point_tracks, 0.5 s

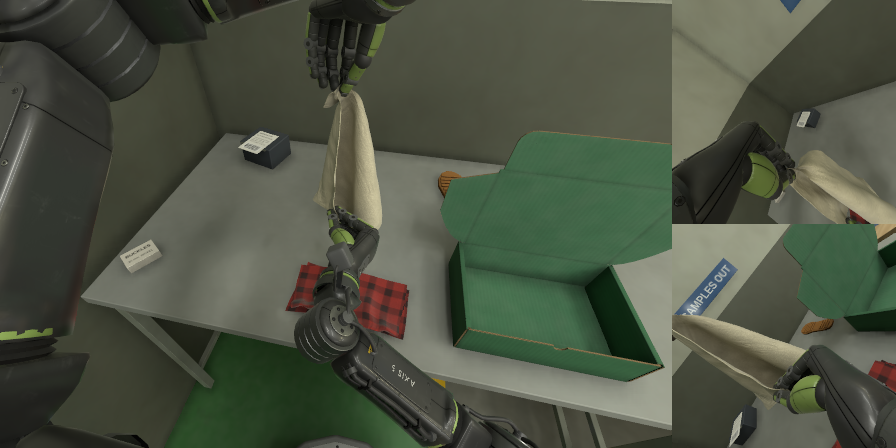R 3 -18 534, -42 -61 67, 90 -20 38, 0, tips 14 39 125, 21 49 125, 4 48 126, -12 47 121, -27 49 109. L 7 -206 428, -23 61 76, 42 77 -49, 0, tips 15 -34 123, 21 -47 125, 5 -44 124, -13 -47 122, -28 -49 110. Base. Head 12 47. Camera 596, 0 -68 -73
0: (369.7, 259.4, 0.454)
1: (331.4, 214.2, 0.530)
2: (341.4, 212.2, 0.538)
3: (0.014, 0.039, 0.125)
4: (0.021, 0.049, 0.125)
5: (0.004, 0.048, 0.126)
6: (-0.012, 0.047, 0.121)
7: (-0.027, 0.049, 0.109)
10: (365.7, -22.6, 0.337)
11: (343.1, 84.0, 0.424)
12: (337.2, 76.6, 0.433)
13: (0.015, -0.034, 0.123)
14: (0.021, -0.047, 0.125)
15: (0.005, -0.044, 0.124)
16: (-0.013, -0.047, 0.122)
17: (-0.028, -0.049, 0.110)
base: (0.000, 0.000, 0.000)
head: (0.209, 0.816)

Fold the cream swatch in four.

0: (371.3, 263.6, 0.435)
1: (331.3, 216.2, 0.512)
2: (341.9, 214.0, 0.520)
3: (0.019, 0.072, 0.111)
4: (0.019, 0.032, 0.117)
5: (0.005, 0.039, 0.121)
7: (-0.028, 0.049, 0.109)
10: (365.7, -22.8, 0.337)
11: (343.1, 83.9, 0.423)
12: (337.2, 76.5, 0.433)
13: (0.018, -0.060, 0.112)
14: (0.019, -0.032, 0.117)
15: (0.005, -0.038, 0.121)
17: (-0.027, -0.049, 0.110)
